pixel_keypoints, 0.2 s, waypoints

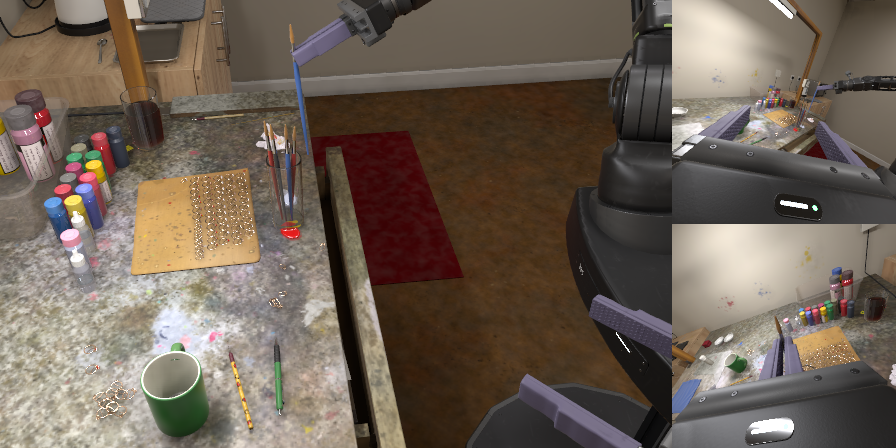R -57 -273 1001, -85 52 5, -24 -48 85, 6. L 209 112 549, -70 -40 59, 71 -50 50, 110. Camera 783, -1 -76 -65

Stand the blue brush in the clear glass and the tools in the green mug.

R518189515457245509453240503 L867806500
